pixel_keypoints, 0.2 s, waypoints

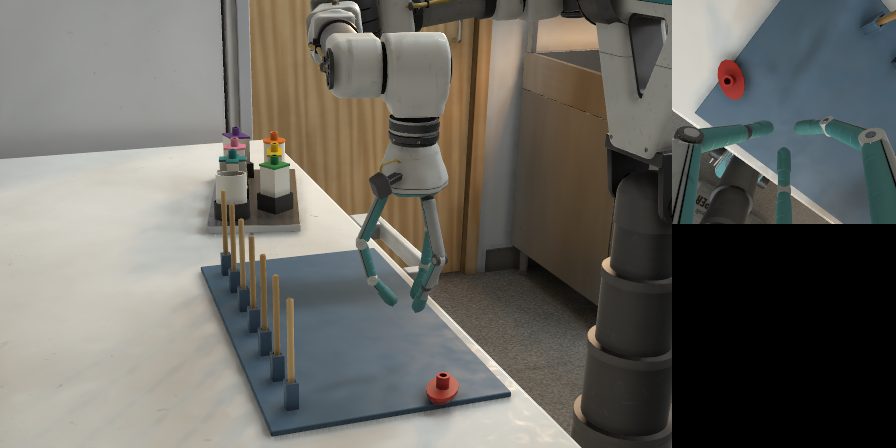R 91 92 1115, 0 94 35, -48 -31 82, 27, tips 0 -20 199, 17 10 199, -17 10 199. Base. Camera 1425, 0 -94 -34

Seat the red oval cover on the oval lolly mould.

R603517446609668448589647447t500500500i500500500m500500500 B500500500
